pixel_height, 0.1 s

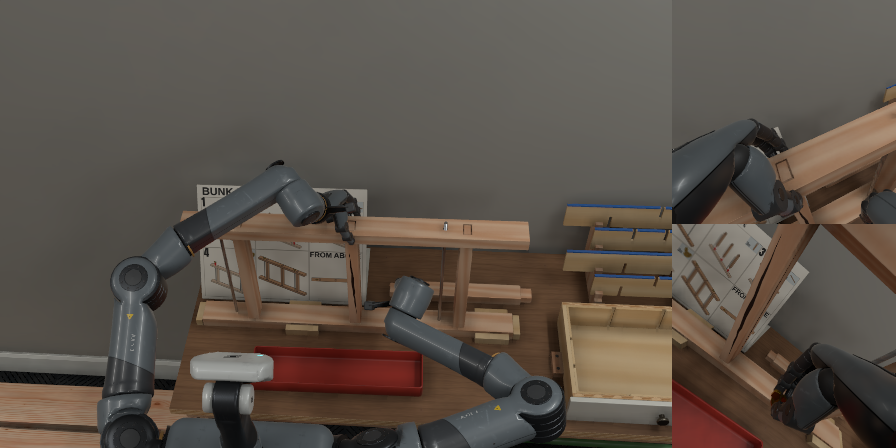R 81 1535 1145, 0 100 -1, 8 1 100, 8, tips 17 31 123, 24 55 124, 6 57 124, -13 41 60. L -31 1340 1235, 35 94 -3, -9 0 -100, 51, tips 17 -14 123, 27 -81 125, 6 -81 125, -14 -43 56. Base. Camera 1692, -3 73 68, 100 5 0

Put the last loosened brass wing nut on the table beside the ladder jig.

R403312122500500500492t501506499i500497499m500498499r500501500 L350226351500500500485t503467492i499517498m500517497r500500500 B500500500
